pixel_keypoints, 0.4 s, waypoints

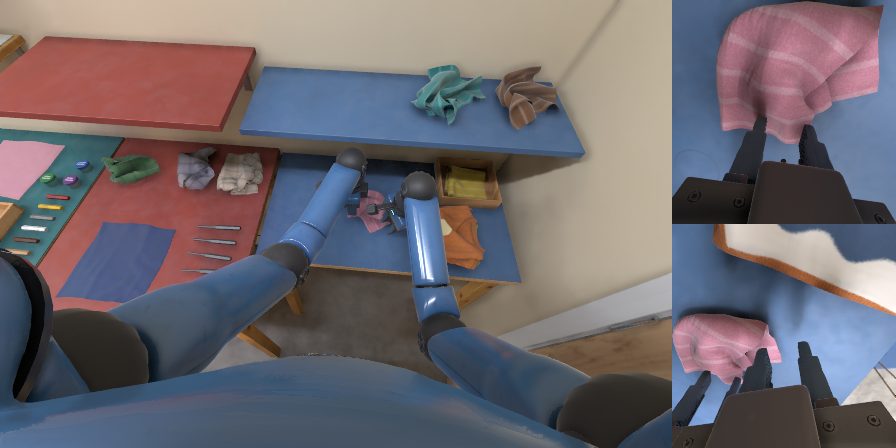R 158 3 848, -13 38 92, 35 88 -31, 31. L 53 -59 919, 6 43 90, -7 90 -43, 37. Base. Camera 1584, 0 -52 -86

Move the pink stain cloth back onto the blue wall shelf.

R565474500548489500555511500 L515440511515484505516462508 B501500500
